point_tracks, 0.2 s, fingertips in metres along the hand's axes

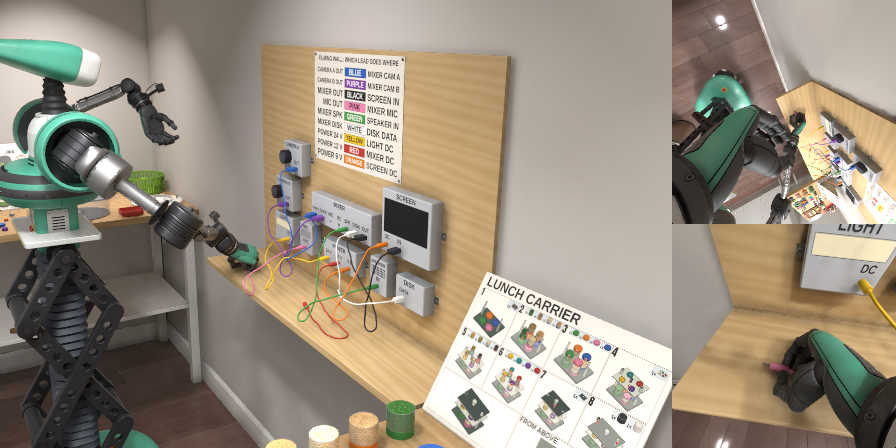R -299 141 2189, -18 68 71, 94 -11 34, 0, tips 19 34 105, 19 56 107, 6 43 73, -10 41 65, -22 39 59. L -535 -303 2240, 78 37 -51, 5 -85 -52, 20, tips 15 -29 124, 21 -64 125, 4 -65 125, -12 -65 122, -28 -67 109. Base. Camera 737, 1 -96 -28
0: (245.5, 242.2, 2.103)
1: (239.3, 267.1, 2.185)
2: (245.4, 266.3, 2.192)
3 thumb: (0.019, 0.034, 0.105)
4 index: (0.019, 0.056, 0.107)
5 middle: (0.006, 0.043, 0.073)
6 ring: (-0.010, 0.041, 0.065)
7 little: (-0.022, 0.039, 0.059)
10: (150.3, 120.8, 2.302)
11: (172.9, 125.6, 2.230)
12: (173.7, 136.8, 2.251)
13 thumb: (0.015, -0.029, 0.124)
14 index: (0.021, -0.064, 0.125)
15 middle: (0.004, -0.065, 0.125)
16 ring: (-0.012, -0.065, 0.122)
17 little: (-0.028, -0.067, 0.109)
base: (0.000, 0.000, 0.000)

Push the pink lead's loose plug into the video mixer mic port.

0: (245.3, 237.1, 2.098)
1: (239.1, 262.3, 2.180)
2: (245.2, 261.5, 2.187)
3 thumb: (0.021, 0.057, 0.092)
4 index: (0.023, 0.035, 0.092)
5 middle: (0.006, 0.043, 0.070)
6 ring: (-0.010, 0.041, 0.062)
7 little: (-0.020, 0.039, 0.057)
10: (150.4, 120.8, 2.302)
11: (173.1, 125.6, 2.230)
12: (173.9, 136.8, 2.251)
